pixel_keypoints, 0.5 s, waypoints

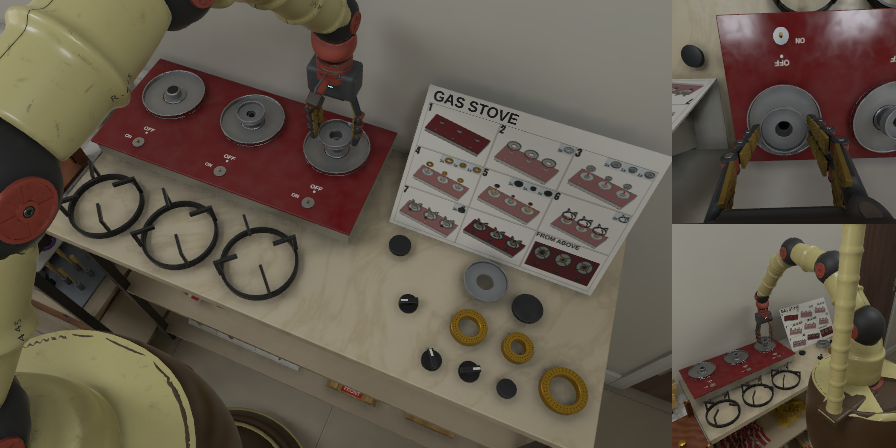R 0 -191 1032, 1 50 87, -92 -33 20, 72. Base. Camera 1790, -1 -50 -87

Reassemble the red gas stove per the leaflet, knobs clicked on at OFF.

R499308523518377522483361519
